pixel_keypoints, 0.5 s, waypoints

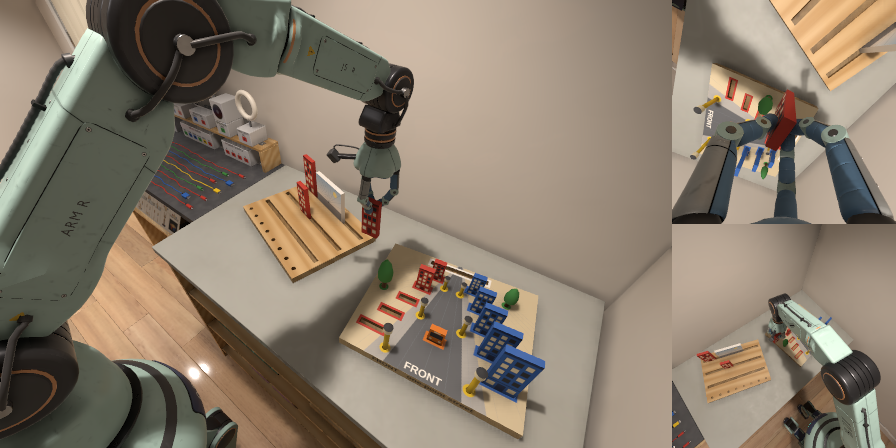R 84 -45 686, 0 76 65, 60 -52 61, 9, tips 0 -16 148, 7 8 145, -6 8 144. Base. Camera 683, -3 -74 -67

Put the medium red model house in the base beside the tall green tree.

R590451434577525442580517437t500516492i493489494m508487493 B500500500
